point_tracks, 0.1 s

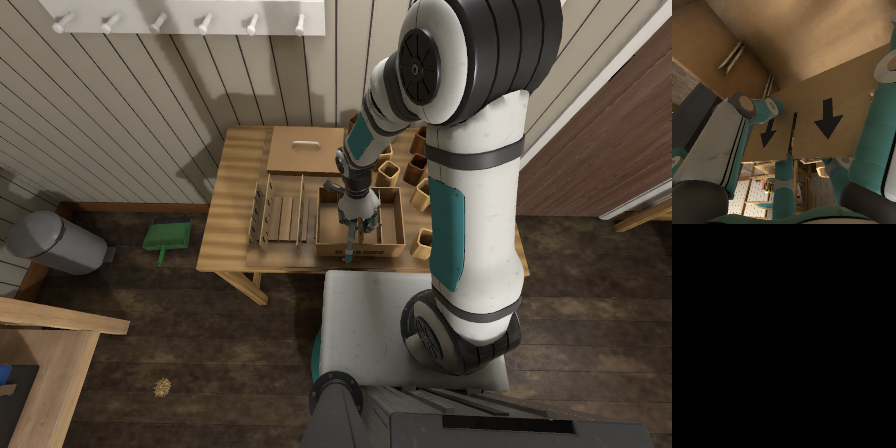R 70 8 845, 11 60 79, 99 -7 -9, 14, tips 0 -14 146, 113 -36 129, 9 12 147, -9 12 147, -113 -36 129. Base. Camera 902, 0 -42 -91
0: (357.1, 197.9, 0.750)
1: (353.4, 226.1, 0.847)
2: (365.1, 225.2, 0.844)
3: (0.000, -0.014, 0.146)
4: (0.113, -0.036, 0.129)
5: (0.009, 0.012, 0.147)
6: (-0.009, 0.012, 0.147)
7: (-0.113, -0.036, 0.129)
base: (0.000, 0.000, 0.000)

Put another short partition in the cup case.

0: (357.7, 196.6, 0.752)
1: (353.8, 226.1, 0.845)
2: (365.5, 225.2, 0.843)
4: (0.112, -0.037, 0.130)
7: (-0.112, -0.037, 0.130)
